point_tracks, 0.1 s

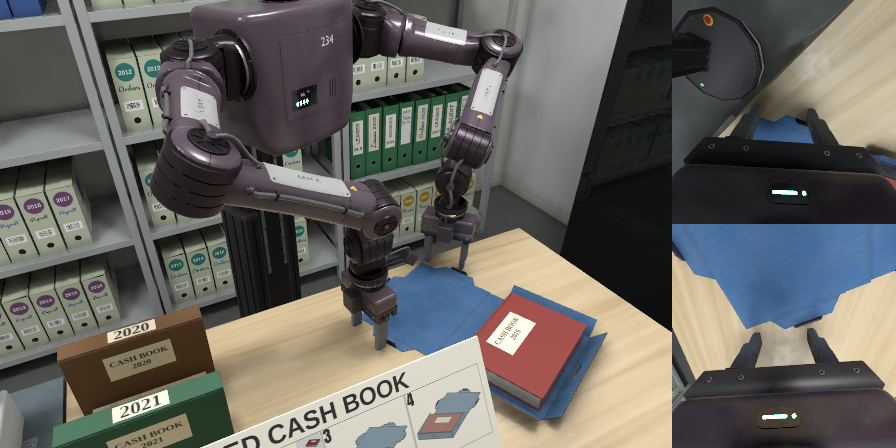R 62 204 932, 4 84 54, 54 44 -72, 66. L 247 80 1112, 3 84 54, 91 20 -36, 66. Base. Camera 693, -3 -84 -54
0: (367.2, 281.1, 0.867)
1: (354.5, 317.0, 0.962)
2: (381.0, 343.8, 0.901)
10: (448.8, 213.6, 1.047)
11: (462.9, 262.6, 1.096)
12: (425.2, 254.2, 1.127)
base: (0.000, 0.000, 0.000)

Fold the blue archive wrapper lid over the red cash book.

0: (367.7, 281.0, 0.867)
1: (355.0, 316.8, 0.962)
2: (381.3, 343.7, 0.901)
10: (449.3, 213.4, 1.047)
11: (463.3, 262.5, 1.097)
12: (425.6, 254.0, 1.128)
